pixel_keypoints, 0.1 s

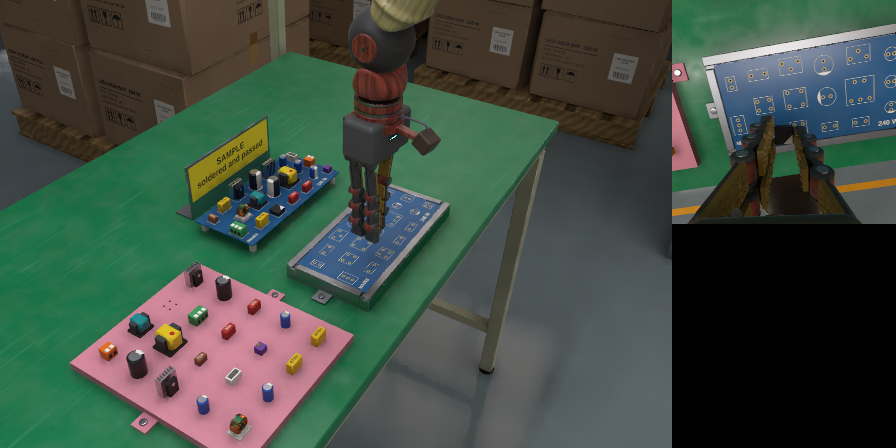R 53 -4 957, -1 80 60, 63 -46 63, 20. Camera 659, 1 -80 -60

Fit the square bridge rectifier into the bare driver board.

R552406520542517519553499517
